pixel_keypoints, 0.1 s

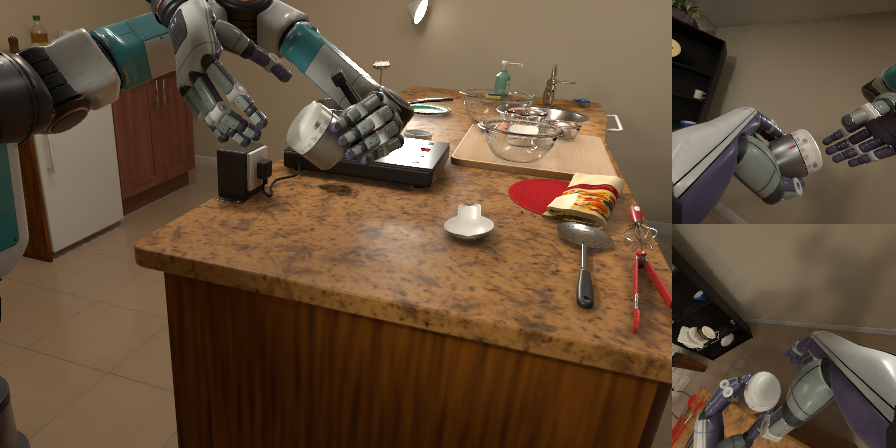R -77 -145 617, 78 53 34, -19 71 -68, 90, tips 15 -5 122, 21 100 120, 4 101 123, -13 101 119, -28 99 100. L -9 -100 648, -67 52 -53, -51 20 84, 55, tips 15 -12 123, 21 -83 123, 4 -82 123, -13 -75 120, -28 -76 108. Camera 1318, 5 -93 -37

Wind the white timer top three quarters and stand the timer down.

R341207500444271502417353497t500500500i500500500m500500499r500500500l500500499 L553314500480386491505361510t501475494i500518499m500512498r500500500l500500500
